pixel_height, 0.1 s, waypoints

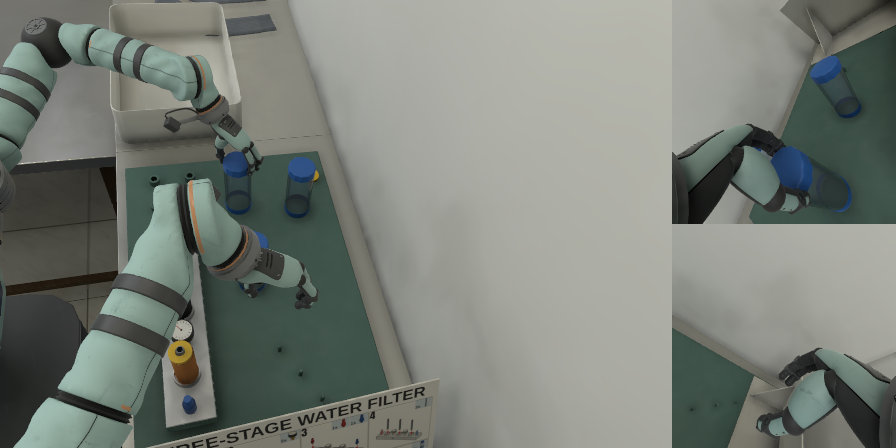R 7 624 315, 0 100 0, 100 0 -5, 50, tips 13 8 105, 17 71 106, 4 70 106. L -94 825 710, 0 100 -1, -94 0 34, 50, tips 13 -9 104, 18 -71 105, 3 -72 105. Base. Camera 985, 11 81 57, 99 -14 0

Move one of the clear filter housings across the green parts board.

R276294361500499500501t500500500i501500500m499499500 L235163162500500500486t501477496i499516498m500509499 B500500500
